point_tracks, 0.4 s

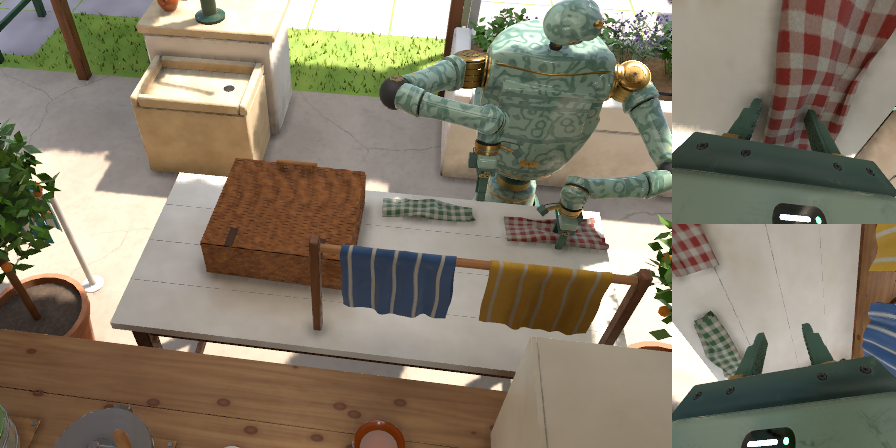R 408 -88 1748, -4 89 46, -13 45 -88, 50. L 701 43 1955, 0 68 73, 13 -73 67, 61. Base. Camera 1474, 0 -68 -73
0: (485.6, 151.7, 1.693)
1: (478.5, 186.8, 1.778)
2: (480.2, 196.7, 1.717)
10: (567.4, 210.2, 1.867)
11: (555.4, 227.2, 1.982)
12: (558.2, 246.2, 1.928)
base: (0.000, 0.000, 0.000)

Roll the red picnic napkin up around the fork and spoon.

0: (485.6, 151.8, 1.693)
1: (478.5, 186.9, 1.778)
2: (480.2, 196.9, 1.717)
10: (567.2, 210.9, 1.870)
11: (556.0, 232.6, 1.971)
12: (557.4, 242.1, 1.944)
